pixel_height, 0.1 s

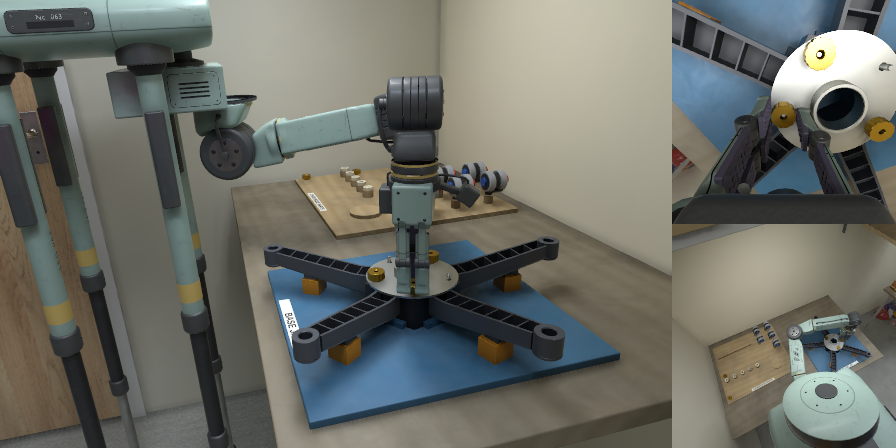R 95 327 646, 0 100 0, 24 0 97, 26. Base. Camera 419, -2 35 94, 100 6 0

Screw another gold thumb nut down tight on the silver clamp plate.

R413275092500553500489 B500500500
